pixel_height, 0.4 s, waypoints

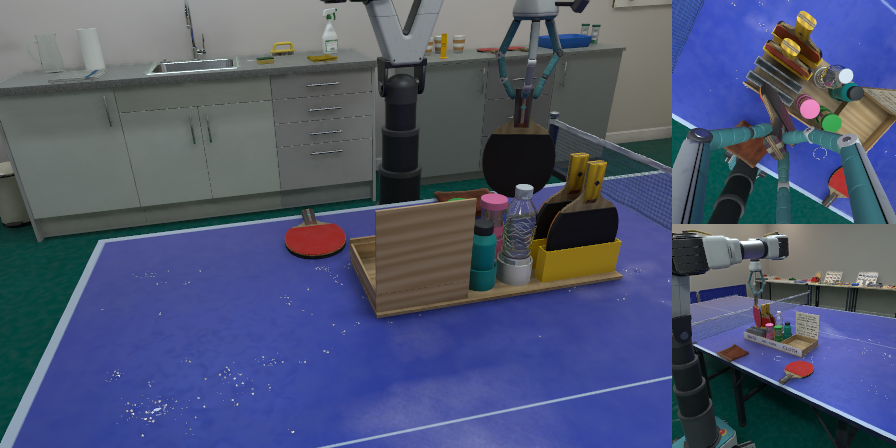R 375 225 1023, 0 100 1, -96 0 -27, 20, tips 0 -24 198, 2 2 194, -20 11 199. Base. Camera 576, -2 44 90, 100 4 0

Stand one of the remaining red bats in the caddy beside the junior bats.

R572111327499448499485t499525492i494496497m526471485
